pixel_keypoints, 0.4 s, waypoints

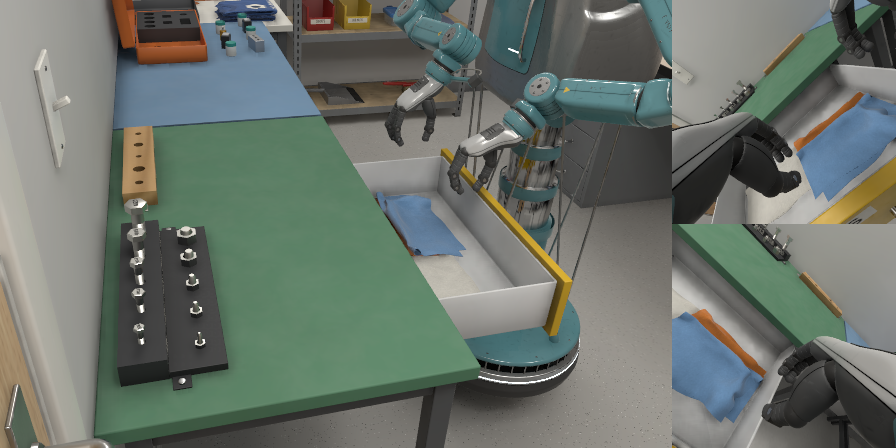R 171 -193 1421, 3 84 55, -97 16 -20, 45, tips 15 17 124, 21 77 125, 4 77 125. L 264 -77 1267, -13 85 51, 96 -2 29, 23, tips 15 -29 124, 21 -66 125, 4 -69 125. Base. Camera 1430, 4 -85 -53

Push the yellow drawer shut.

R577276510590350510557355507t500494500i500506500m500506500 L672354515653437509638433508t500498500i500502500m500504500 B500500500
